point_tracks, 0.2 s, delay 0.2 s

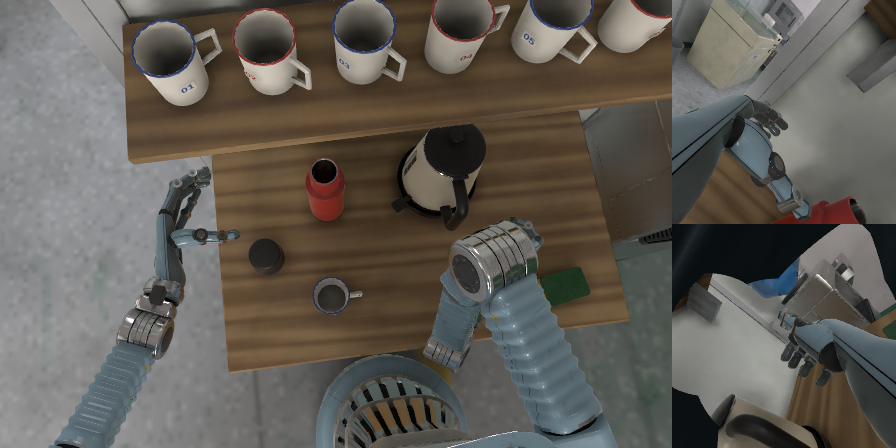R 301 5 985, -30 -93 21, 95 -30 6, 0, tips 66 134 67, 25 124 113, 5 130 120, -14 121 114, -34 106 97. L -210 -34 913, 88 -39 27, 47 80 -38, 108, tips 16 -23 126, 25 -155 127, 6 -155 127, -11 -156 122, -28 -156 103. Camera 1153, 0 -22 -98
0: (518.1, 286.2, 0.959)
1: (489.3, 227.2, 0.984)
2: (499.1, 224.1, 0.985)
3: (0.066, 0.134, 0.067)
4: (0.025, 0.124, 0.113)
5: (0.005, 0.130, 0.120)
6: (-0.014, 0.121, 0.114)
7: (-0.034, 0.106, 0.097)
10: (148.5, 230.3, 0.881)
11: (229.6, 233.0, 0.889)
12: (201.9, 175.5, 0.937)
13: (0.016, -0.023, 0.126)
14: (0.025, -0.155, 0.127)
15: (0.006, -0.155, 0.127)
16: (-0.011, -0.156, 0.122)
17: (-0.028, -0.156, 0.103)

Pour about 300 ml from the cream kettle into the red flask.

0: (518.1, 285.9, 0.960)
1: (489.3, 226.9, 0.985)
2: (499.1, 223.7, 0.986)
10: (183.2, 245.8, 0.974)
11: (255.7, 250.0, 0.973)
12: (230.0, 190.6, 1.001)
